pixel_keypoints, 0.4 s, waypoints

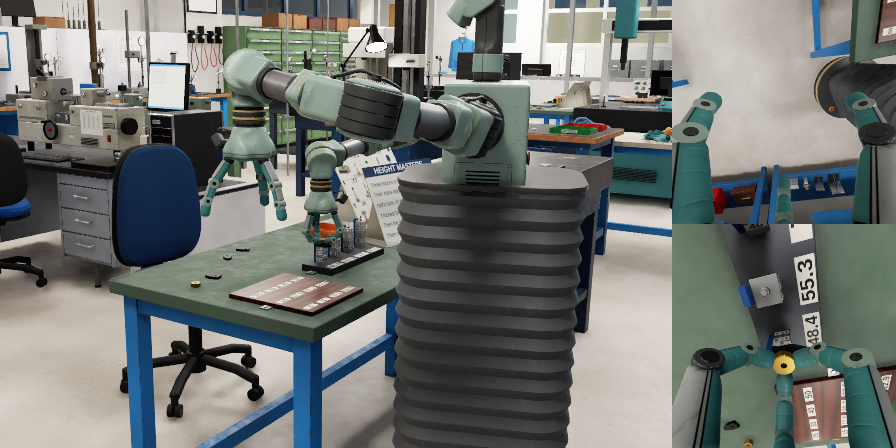R -43 53 2155, -1 98 21, 26 21 -94, 18, tips 0 -19 132, 16 9 132, -12 7 130. L -156 -31 1422, -1 98 21, 22 -21 95, 142, tips 0 82 147, 71 -41 147, -71 -41 147. Base. Camera 582, 1 -98 -22

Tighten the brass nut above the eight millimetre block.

R483463502485525498480527506t500515490i479487482m515490488 L413376500428462500399487500 B500500500
